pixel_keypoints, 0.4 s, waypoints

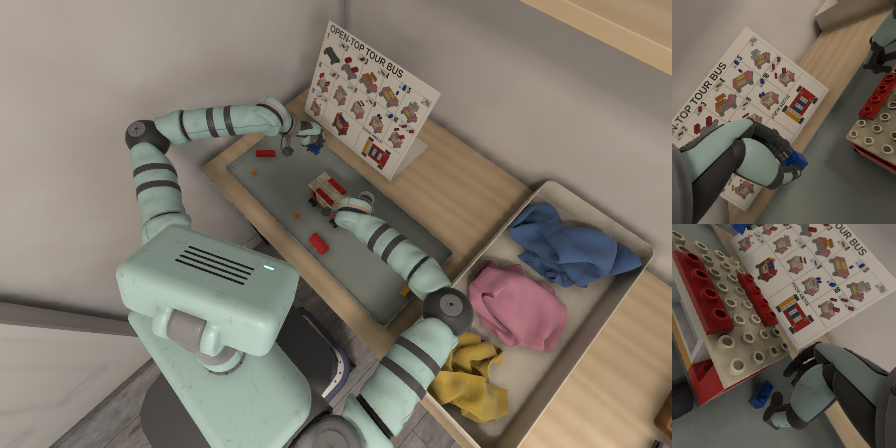R 80 -38 930, 4 39 92, 44 -83 33, 14, tips 14 21 90, 14 59 92, 5 37 62. L -64 -226 929, 4 39 92, -85 50 -17, 11, tips 13 -28 104, 20 -52 105, 5 -51 105. Base. Camera 897, -4 -39 -92

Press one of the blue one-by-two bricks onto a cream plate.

R528450500522488498529470502t500500500i500500500m500500500 L475355471477398477484397472t500486495i499506498m500507497
